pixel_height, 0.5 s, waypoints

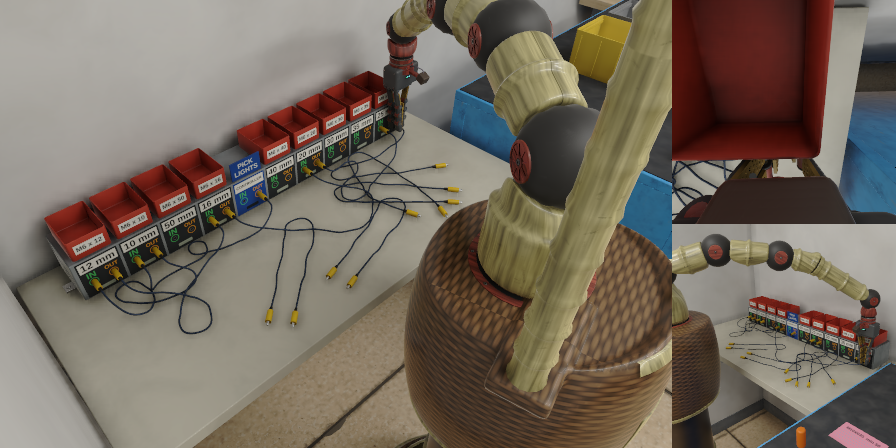R 166 830 1340, 2 100 -2, 72 0 69, 11. Base. Camera 883, -1 68 74, 100 2 0

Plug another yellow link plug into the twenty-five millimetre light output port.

R397121053501500500515 B500500500
